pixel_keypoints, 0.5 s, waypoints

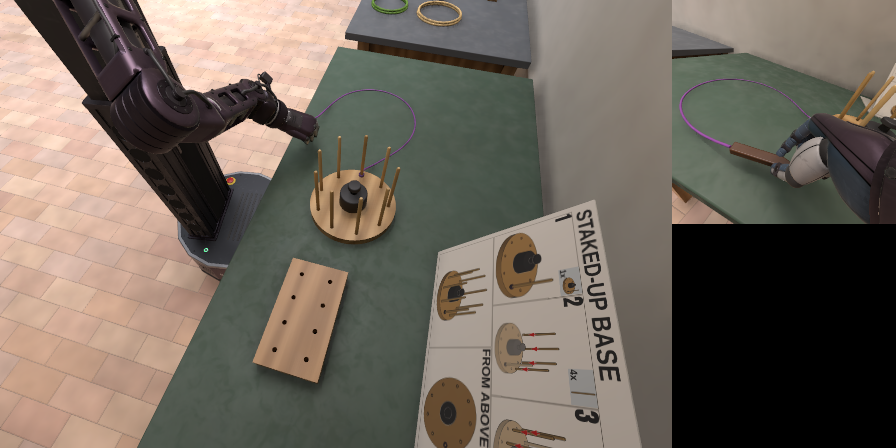R -72 -243 823, 12 11 99, 97 19 -14, 1, tips 12 29 104, 15 50 105, 5 37 56, -8 33 51, -17 33 46. Base. Camera 628, 1 -52 -86

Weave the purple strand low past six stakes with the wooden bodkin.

R466303446475352447479351448t504522490i503478489m500500498r500500498l500501498 B500500500
